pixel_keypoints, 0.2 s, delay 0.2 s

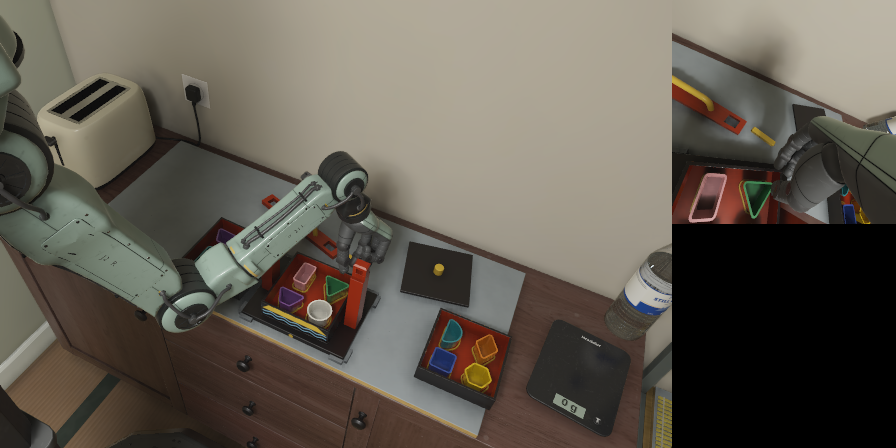R 32 85 1140, -26 85 46, 75 -13 65, 16, tips 19 39 148, 31 74 150, 9 73 150, -14 48 79. Base. Camera 1798, 7 -69 -72

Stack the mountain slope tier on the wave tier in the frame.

R550505481522571491533571484t500500500i500500500m500499500r500500500 B500500500
